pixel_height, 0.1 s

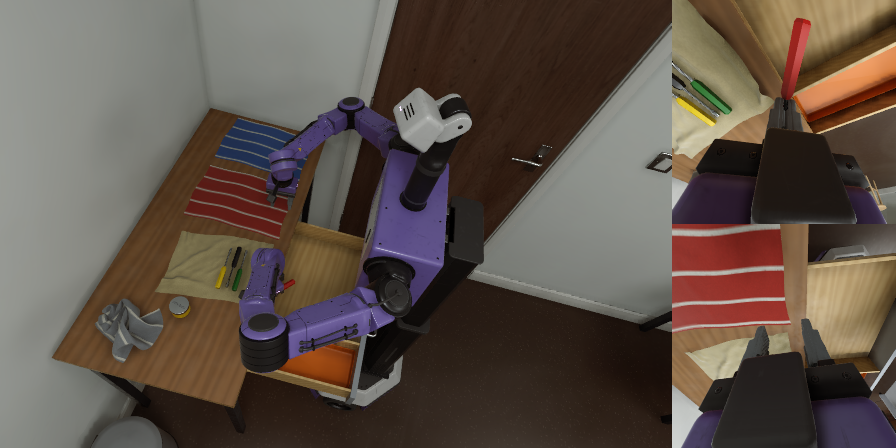R -35 1107 834, 0 100 1, 99 0 -13, 48. L -49 1171 520, 1 100 0, 60 -1 -80, 5. Base. Camera 1365, 11 82 56, 99 -14 0

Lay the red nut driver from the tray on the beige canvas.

R281202258 L264289196501487501498 B500500500
